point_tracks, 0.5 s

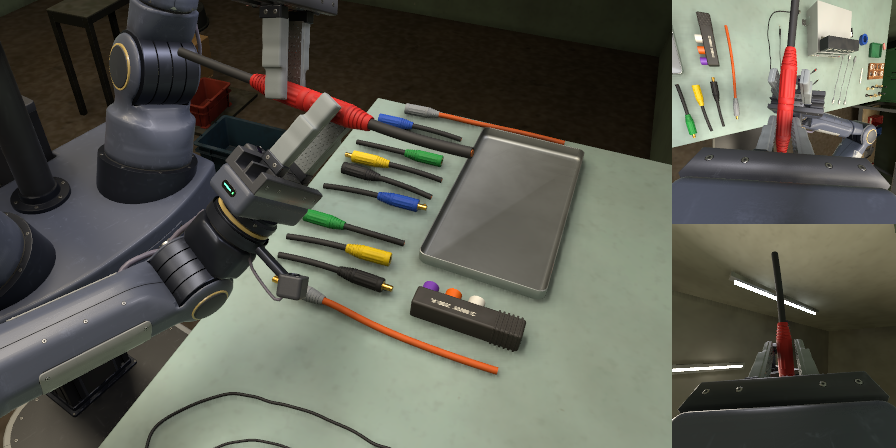R -2 -102 557, 66 -71 -24, 42 9 90, 31. L -50 -135 582, -4 98 22, -51 17 -84, 20. Camera 640, 1 -75 -66
0: (252.6, 205.6, 0.585)
1: (321.2, 107.1, 0.534)
2: (344.1, 121.1, 0.580)
10: (287.5, -45.0, 0.556)
11: (272.2, 85.3, 0.565)
12: (296.3, 86.5, 0.599)

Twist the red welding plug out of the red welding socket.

0: (249.9, 206.5, 0.569)
1: (323.9, 102.4, 0.534)
2: (343.3, 122.4, 0.579)
10: (287.4, -45.6, 0.556)
11: (278.6, 85.1, 0.573)
12: (290.5, 85.7, 0.590)
